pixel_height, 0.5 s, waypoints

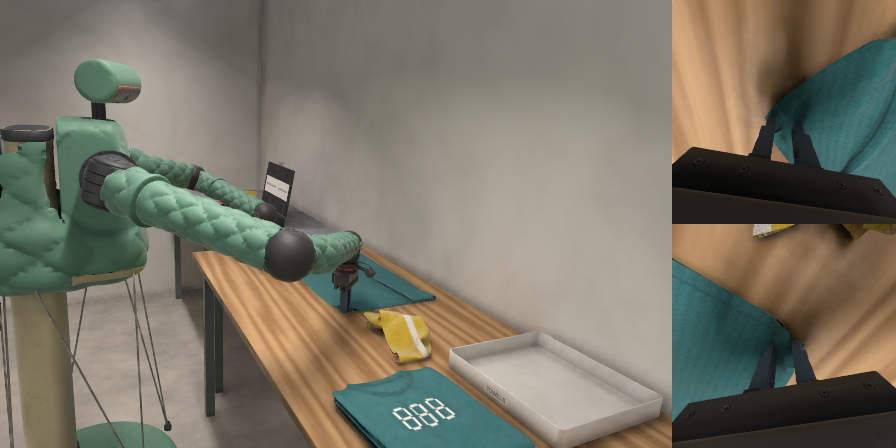R 59 629 1527, 0 100 0, -34 0 -94, 22. L -255 629 1906, 0 100 0, 97 0 23, 23. Base. Camera 644, 1 23 97, 100 -5 0

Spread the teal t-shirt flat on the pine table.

R345305012501500500489 L264265012500500500488 B500500500
